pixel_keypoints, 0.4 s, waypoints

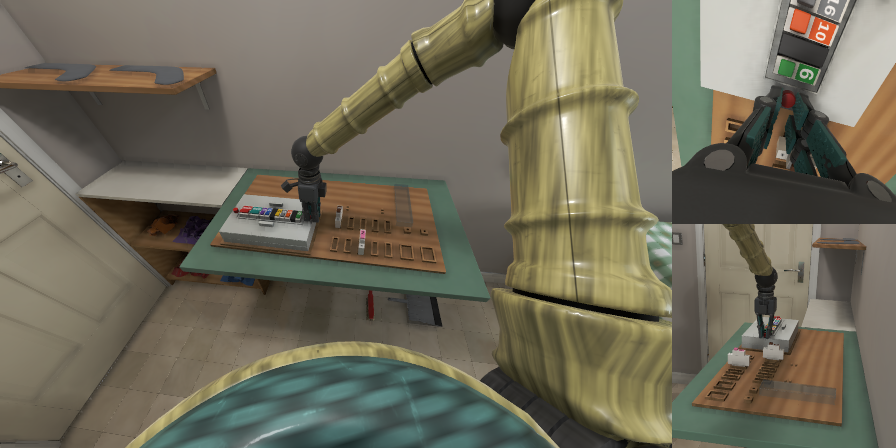R -82 -32 771, -2 69 72, 14 -71 69, 16. Base. Head -12 46. Camera 627, 0 -70 -72

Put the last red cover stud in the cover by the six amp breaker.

R473447514475492520476485506 B500500500
